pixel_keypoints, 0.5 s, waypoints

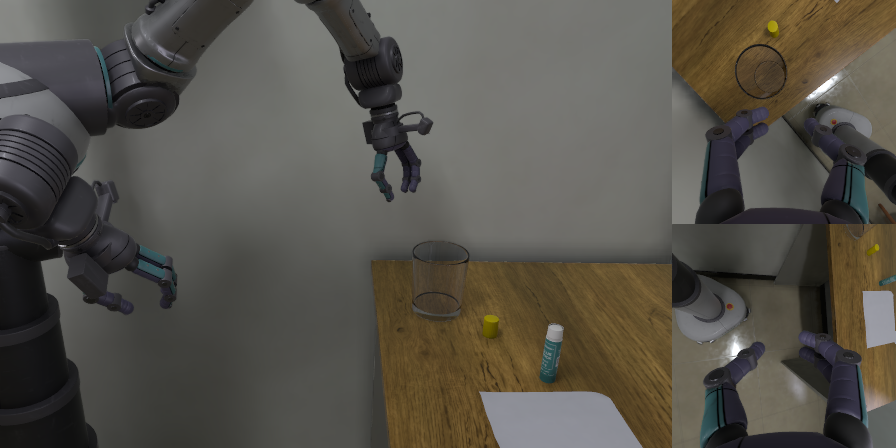R -172 68 579, 30 61 73, 95 -29 -14, 28, tips 0 -22 96, 8 17 96, -8 17 96. L 88 -47 879, 22 94 24, -69 33 -64, 29, tips 0 22 95, 8 -18 96, -8 -18 96. Camera 1257, 1 -92 -39

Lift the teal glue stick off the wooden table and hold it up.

R253604528347648547388641504t500497501i500505501m500505501 L589371430619511410634487428t500502501i500494501m500494501
